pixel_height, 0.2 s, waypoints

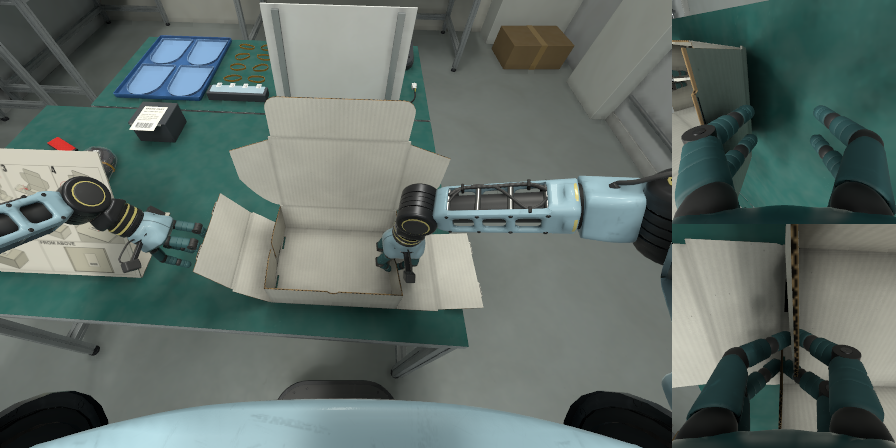R 138 613 297, 0 100 7, -100 0 0, 0, tips 19 2 126, 19 15 131, -19 4 127, -19 -10 130. L -305 571 298, 56 83 0, -83 56 -2, 61, tips 19 38 131, 19 -39 131, -19 -39 131, -19 39 131. Base. Head 0 57. Camera 659, 0 84 54, 100 0 0

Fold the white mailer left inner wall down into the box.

R394259045500500500500t500510494i500488496m500489494r500512495 L214247098500502494499i500500500r500500500 B500500500
